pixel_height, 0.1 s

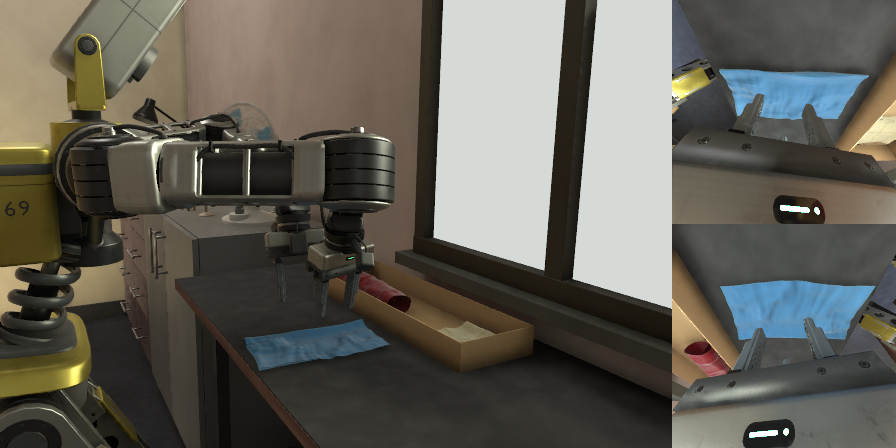R 0 325 955, -10 97 23, -79 6 -61, 54. L -67 325 1018, 10 97 -22, 97 -4 24, 54. Base. Camera 414, 0 18 98, 100 -1 0

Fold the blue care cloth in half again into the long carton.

R327307088501518506503 L306293089495482502500
